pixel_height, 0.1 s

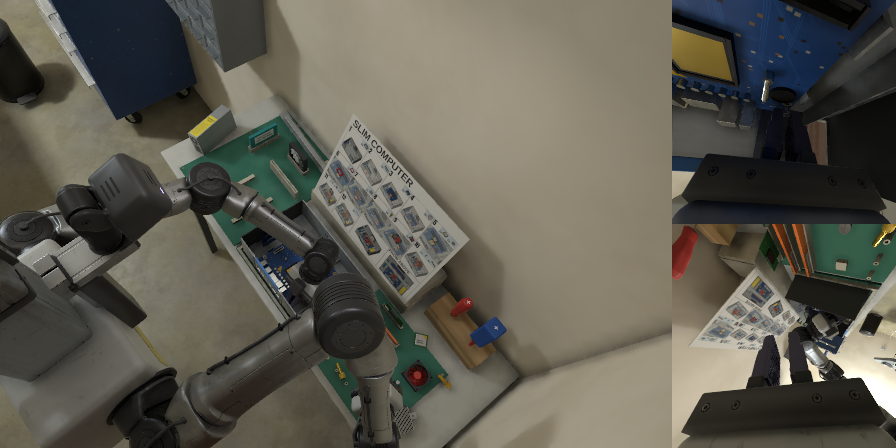R 169 1043 158, 8 52 85, -78 57 -27, 14. L -18 1214 365, -39 84 -39, 70 0 -71, 8. Base. Camera 1254, 7 90 44, 100 -8 0

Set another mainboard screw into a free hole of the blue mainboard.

R374368212 L294299034500500500498 B500500500
